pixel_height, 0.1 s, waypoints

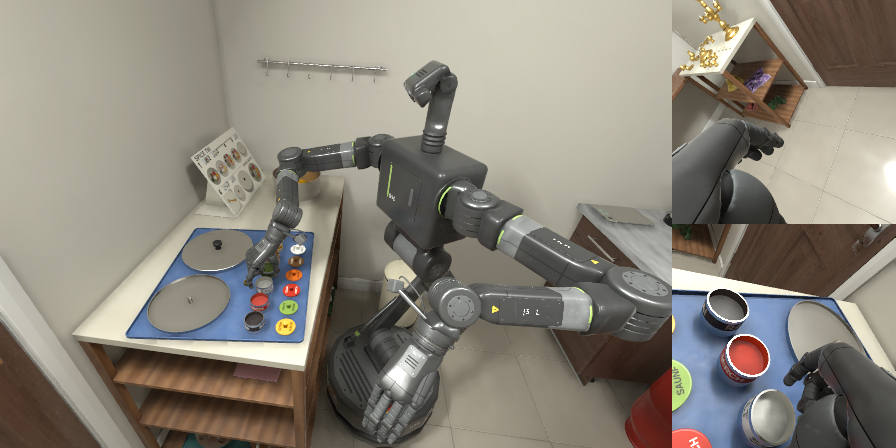R -194 693 728, 0 100 0, -78 0 -63, 46, tips 15 5 124, 15 88 125, 6 44 74, -10 40 66, -21 39 60. L 126 580 308, 0 100 0, 72 0 70, 96, tips 15 12 123, 21 -106 124, 4 -106 125, -13 -107 122, -28 -104 102. Base. Camera 747, 3 55 84, 100 -5 0

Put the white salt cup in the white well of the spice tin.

R263283036500501500499t500500500i500500500m500500500l500499500 L390399167500500500500 B500500500
